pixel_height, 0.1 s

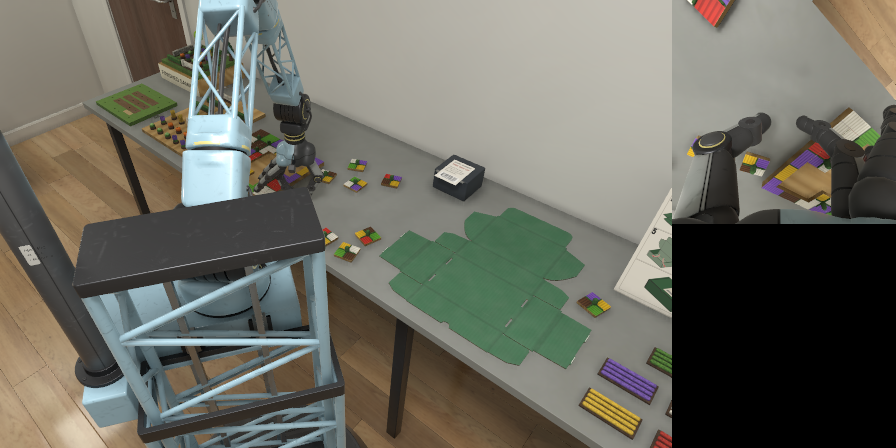R -136 934 1221, 0 100 0, -99 0 12, 34, tips 0 -30 176, 30 124 157, 0 27 178, -30 124 157. Base. Camera 999, -2 66 75, 100 2 0

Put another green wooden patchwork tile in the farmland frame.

R315195064499505500501t500500500i500500500m500500500r500500500
